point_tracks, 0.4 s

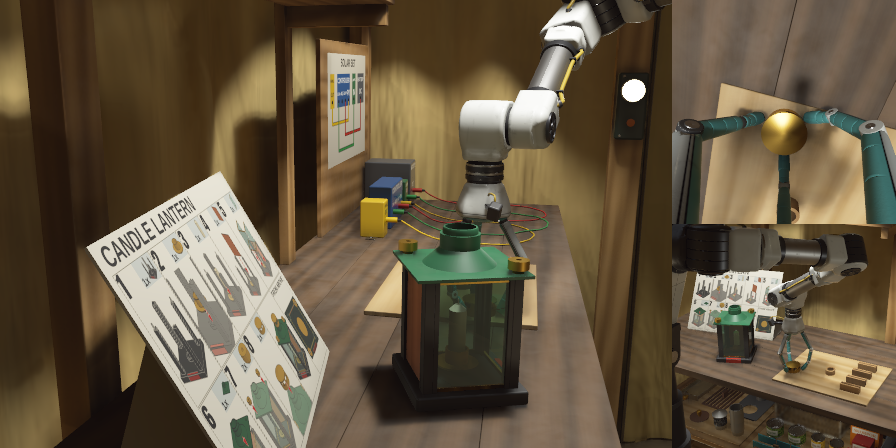R 236 130 1144, 1 98 21, -86 -10 49, 57, tips 0 -35 199, 30 17 199, -31 18 199. Camera 402, 0 -98 -22
0: (481.4, 231.2, 1.119)
1: (501.8, 306.0, 1.125)
2: (456.5, 298.7, 1.163)
3: (0.000, -0.035, 0.199)
4: (0.030, 0.017, 0.199)
5: (-0.031, 0.018, 0.199)

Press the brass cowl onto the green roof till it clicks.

0: (481.2, 232.2, 1.119)
1: (496.0, 306.1, 1.130)
2: (461.3, 300.5, 1.159)
3: (0.000, -0.023, 0.198)
4: (0.017, 0.010, 0.197)
5: (-0.017, 0.010, 0.197)
